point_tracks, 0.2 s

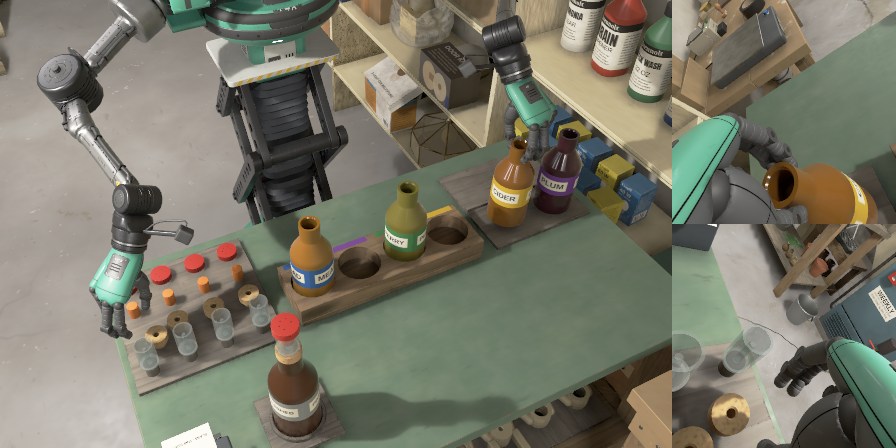R -360 167 1197, 2 70 72, -41 66 -63, 48, tips 15 15 124, 24 79 125, 6 78 125, -10 40 66, -22 39 60. L 358 -145 1303, 2 70 71, -55 -59 60, 30, tips 15 -24 124, 24 -69 126, 6 -69 126, -10 -42 56, -22 -42 51. Base. Camera 1043, -3 -70 -71
0: (116.7, 273.5, 1.111)
1: (144.7, 302.6, 1.218)
2: (121.7, 331.3, 1.175)
3: (0.015, 0.015, 0.124)
4: (0.024, 0.079, 0.125)
5: (0.006, 0.078, 0.125)
6: (-0.010, 0.040, 0.066)
7: (-0.022, 0.039, 0.060)
10: (530.6, 96.9, 1.217)
11: (510.1, 141.9, 1.317)
12: (528.3, 155.3, 1.288)
13: (0.015, -0.024, 0.124)
14: (0.024, -0.069, 0.126)
15: (0.006, -0.069, 0.126)
16: (-0.010, -0.042, 0.056)
17: (-0.022, -0.042, 0.051)
base: (0.000, 0.000, 0.000)

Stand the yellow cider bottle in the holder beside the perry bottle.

0: (115.9, 272.9, 1.111)
1: (144.2, 302.1, 1.219)
2: (121.1, 330.8, 1.175)
4: (0.023, 0.078, 0.125)
5: (0.006, 0.079, 0.125)
6: (-0.010, 0.041, 0.066)
7: (-0.021, 0.039, 0.060)
10: (526.0, 84.1, 1.191)
11: (508.3, 133.1, 1.287)
12: (521.3, 142.5, 1.266)
13: (0.018, -0.052, 0.115)
14: (0.022, -0.053, 0.121)
15: (0.006, -0.056, 0.121)
16: (-0.010, -0.044, 0.055)
17: (-0.021, -0.041, 0.052)
